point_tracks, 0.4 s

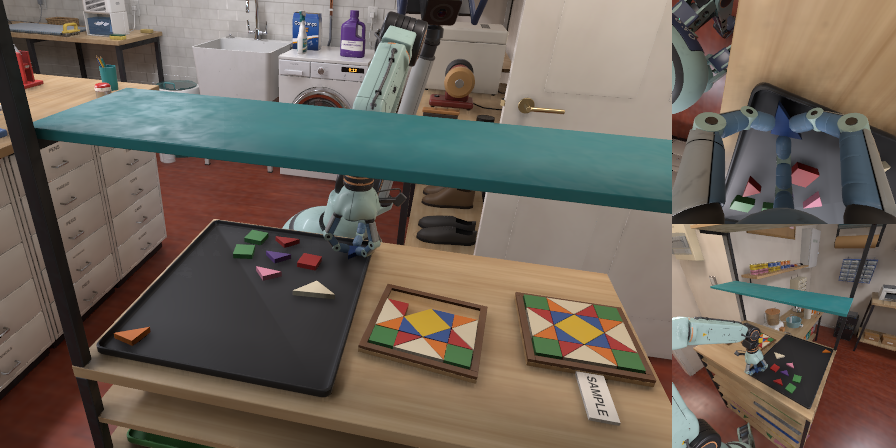R 38 57 1046, -4 88 46, -32 43 -84, 19, tips 0 -19 133, 14 8 132, -16 9 133. Base. Camera 547, 4 -88 -47
0: (356.4, 198.2, 0.990)
1: (355.8, 245.6, 1.063)
2: (350.3, 254.5, 1.029)
3: (0.000, -0.019, 0.133)
4: (0.014, 0.008, 0.132)
5: (-0.016, 0.009, 0.133)
base: (0.000, 0.000, 0.000)

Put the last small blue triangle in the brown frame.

0: (358.5, 187.6, 0.974)
1: (356.9, 238.0, 1.040)
2: (353.4, 243.5, 1.019)
3: (0.000, -0.015, 0.130)
4: (0.007, 0.005, 0.128)
5: (-0.009, 0.005, 0.128)
